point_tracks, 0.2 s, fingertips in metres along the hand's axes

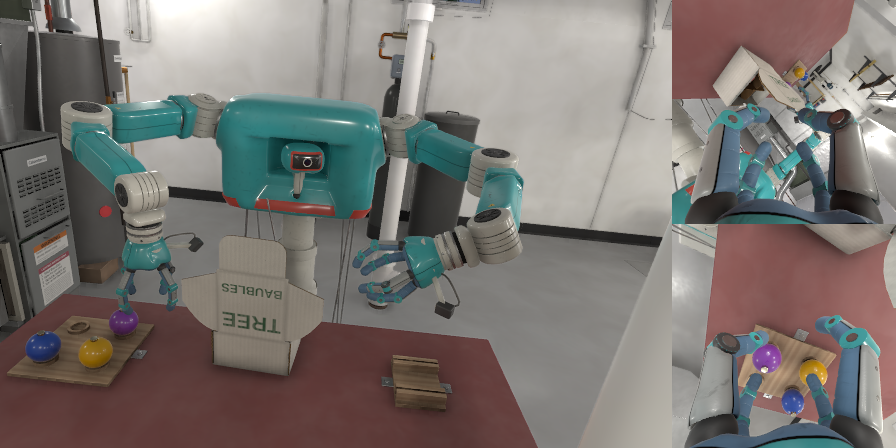R -360 140 812, -10 92 37, -43 30 -85, 66, tips 0 -31 123, 51 0 123, 0 48 124, -48 0 124. L 51 92 700, -91 34 24, -12 35 -93, 46, tips 0 29 123, 29 0 123, 0 -30 123, -30 0 123. Base. Camera 564, 9 -93 -36
0: (144.6, 239.2, 0.767)
1: (166.1, 285.9, 0.849)
2: (130.2, 305.8, 0.775)
3 thumb: (0.000, -0.031, 0.123)
4 index: (0.051, 0.000, 0.123)
5 middle: (0.000, 0.048, 0.124)
6 ring: (-0.048, 0.000, 0.124)
10: (435.0, 254.4, 0.670)
11: (364.6, 287.4, 0.669)
12: (366.6, 269.0, 0.730)
13 thumb: (0.000, 0.029, 0.123)
14 index: (0.029, 0.000, 0.123)
15 middle: (0.000, -0.030, 0.123)
16 ring: (-0.030, 0.000, 0.123)
base: (0.000, 0.000, 0.000)

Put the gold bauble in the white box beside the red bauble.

0: (120.9, 245.8, 0.744)
1: (147.4, 294.7, 0.822)
2: (103.5, 312.9, 0.755)
10: (435.0, 254.4, 0.670)
11: (364.6, 287.5, 0.669)
12: (366.7, 269.0, 0.730)
14 index: (0.030, 0.000, 0.123)
